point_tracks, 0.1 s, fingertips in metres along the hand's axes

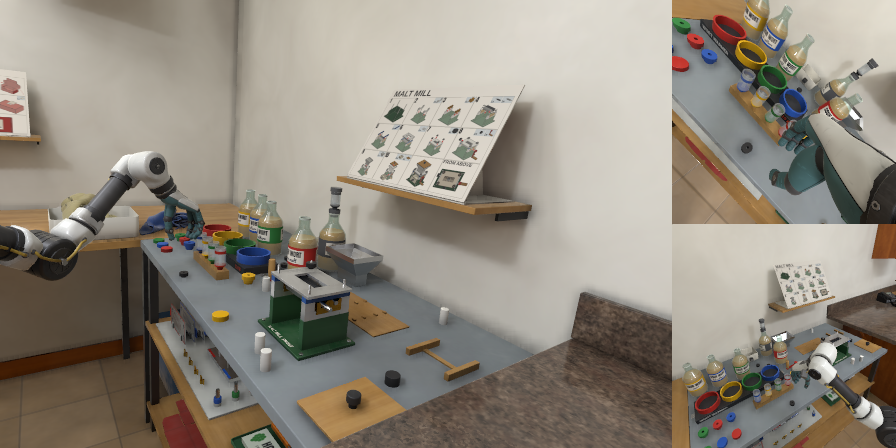R -444 31 1199, -10 98 19, 63 -9 77, 38, tips 15 20 124, 21 73 126, 4 73 126, -13 74 122, -28 76 110. Base. Camera 471, 8 -97 -22
0: (181.0, 192.1, 1.176)
1: (170.4, 234.8, 1.177)
2: (189.0, 232.6, 1.221)
3 thumb: (0.015, 0.020, 0.124)
4 index: (0.021, 0.073, 0.126)
5 middle: (0.004, 0.073, 0.126)
6 ring: (-0.013, 0.074, 0.122)
7 little: (-0.028, 0.076, 0.110)
base: (0.000, 0.000, 0.000)

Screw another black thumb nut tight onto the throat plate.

0: (182.5, 198.6, 1.197)
1: (173.2, 241.0, 1.189)
2: (188.7, 238.4, 1.241)
3 thumb: (0.015, 0.020, 0.125)
